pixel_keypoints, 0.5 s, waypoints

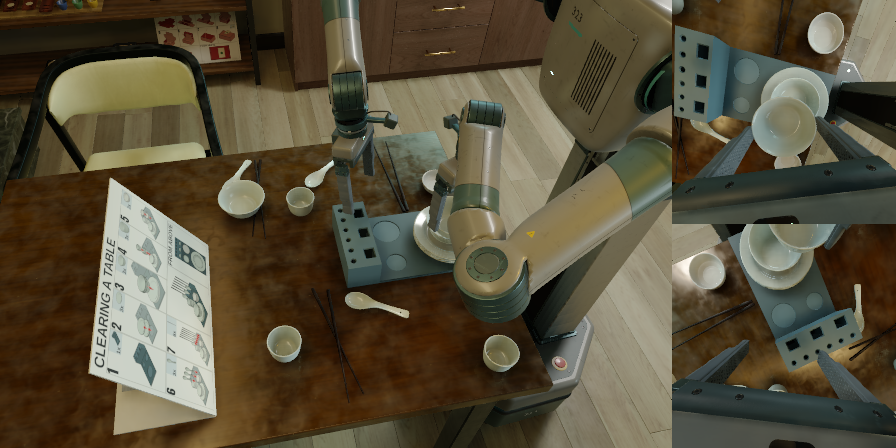R 54 -81 1240, 11 70 70, -38 69 -62, 127. L 265 -25 1180, -2 64 77, 83 -41 37, 115. Base. Camera 1039, 2 -64 -77

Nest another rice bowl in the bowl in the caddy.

R460375508469403513452466511 L628411529639453523596482532 B500500500
